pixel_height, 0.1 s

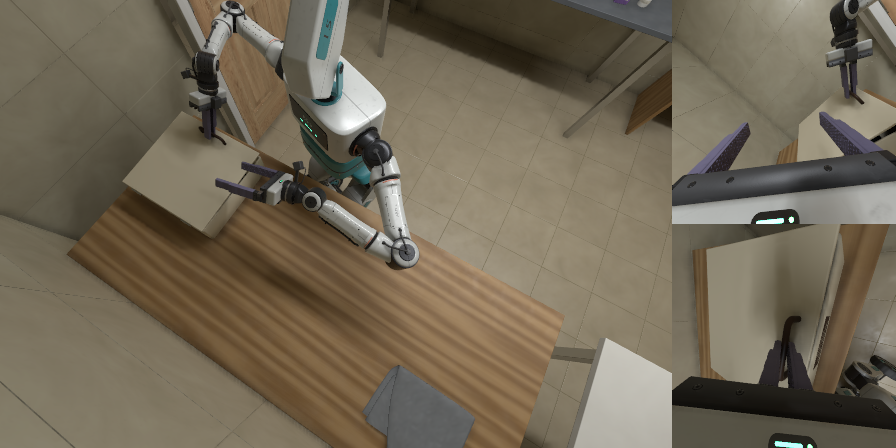R -494 963 705, -26 87 -43, 45 50 74, 12. L -319 798 442, -95 0 32, 26 61 75, 128. Base. Camera 1119, -1 94 33, 100 1 0

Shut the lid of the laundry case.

R210134148500500500497 L233173321 B500500500
